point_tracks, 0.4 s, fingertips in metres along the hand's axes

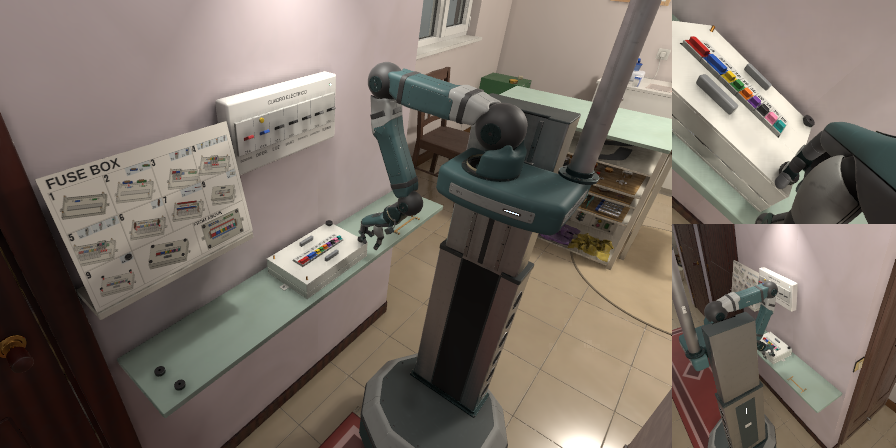R 114 64 1443, -6 81 58, -76 -42 50, 18, tips 15 22 124, 16 65 124, 6 43 74. Base. Camera 936, 3 -83 -56
0: (372.6, 212.8, 1.373)
1: (373.2, 244.5, 1.434)
2: (364.3, 239.6, 1.452)
3 thumb: (0.015, 0.022, 0.124)
4 index: (0.016, 0.065, 0.124)
5 middle: (0.006, 0.043, 0.074)
base: (0.000, 0.000, 0.000)

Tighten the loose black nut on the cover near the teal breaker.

0: (367.8, 212.4, 1.374)
1: (368.9, 244.3, 1.434)
2: (359.1, 239.1, 1.454)
4 index: (0.015, 0.074, 0.126)
base: (0.000, 0.000, -0.001)
